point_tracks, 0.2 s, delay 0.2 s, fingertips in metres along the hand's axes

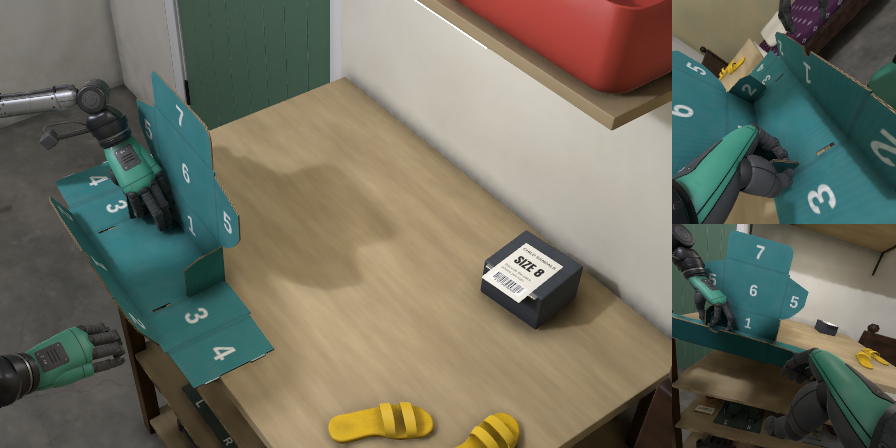R -384 199 1464, 11 24 96, 84 -53 4, 63, tips 15 8 124, 21 86 125, 4 86 125, -12 87 121, -27 89 109. L -358 -28 1719, 3 60 80, -59 -63 50, 23, tips 16 -41 123, 20 -53 122, 2 -104 126, -12 -107 122, -29 -105 102. Base. Camera 1978, 0 -73 -68
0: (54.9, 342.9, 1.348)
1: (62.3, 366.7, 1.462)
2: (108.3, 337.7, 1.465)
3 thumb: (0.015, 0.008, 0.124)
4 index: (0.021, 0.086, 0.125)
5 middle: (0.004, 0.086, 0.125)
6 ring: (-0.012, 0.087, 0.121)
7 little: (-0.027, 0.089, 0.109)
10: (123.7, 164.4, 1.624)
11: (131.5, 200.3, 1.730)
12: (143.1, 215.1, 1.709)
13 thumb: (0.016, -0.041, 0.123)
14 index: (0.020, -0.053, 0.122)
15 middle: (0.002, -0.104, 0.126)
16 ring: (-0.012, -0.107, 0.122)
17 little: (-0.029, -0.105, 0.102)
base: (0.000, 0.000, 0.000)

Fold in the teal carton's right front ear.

0: (56.1, 341.1, 1.350)
1: (63.3, 365.3, 1.464)
2: (109.4, 336.5, 1.468)
5 middle: (0.004, 0.086, 0.126)
10: (127.0, 171.9, 1.635)
11: (133.8, 207.9, 1.739)
12: (141.3, 217.7, 1.726)
13 thumb: (0.016, -0.056, 0.116)
14 index: (0.020, -0.041, 0.116)
15 middle: (0.000, -0.103, 0.127)
17 little: (-0.028, -0.105, 0.102)
